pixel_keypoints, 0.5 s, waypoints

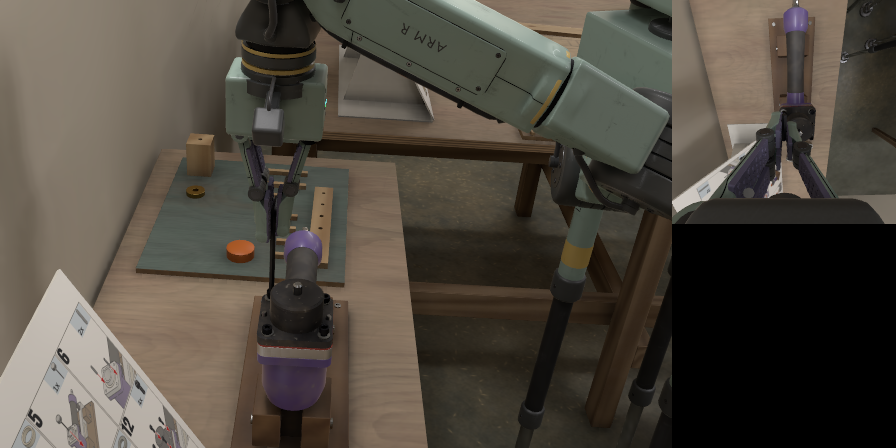R -59 -7 777, -6 85 52, 100 8 -1, 4. Camera 666, 6 -85 -52

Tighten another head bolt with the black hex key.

R448319495440485506446501486
